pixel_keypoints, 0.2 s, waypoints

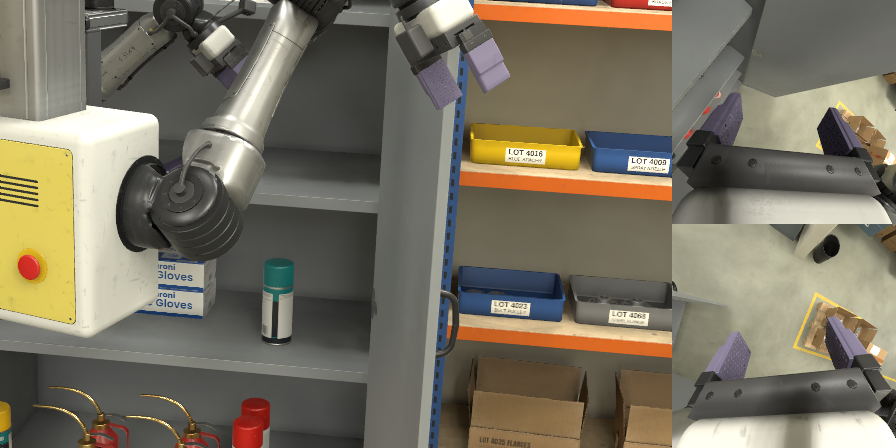R 156 -164 1325, 49 86 15, 43 -9 -90, 94. L -155 -246 1950, 66 72 23, 33 0 -95, 94. Base. Camera 917, 5 -96 -28

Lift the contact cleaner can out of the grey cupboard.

R581160500605308500656279500 L363211500 B503491470
